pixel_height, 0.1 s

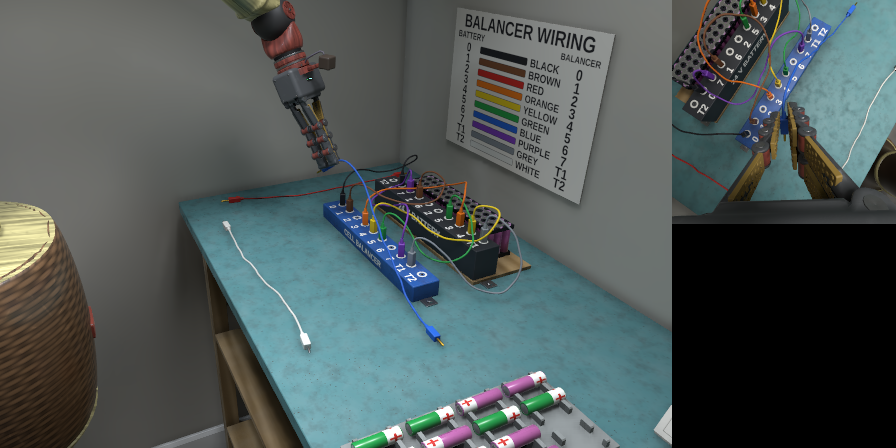R -15 391 1063, 37 90 -22, -51 0 -86, 11. Base. Camera 576, 0 45 89, 100 0 0

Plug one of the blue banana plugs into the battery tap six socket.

R340143206486487472490 B500500500
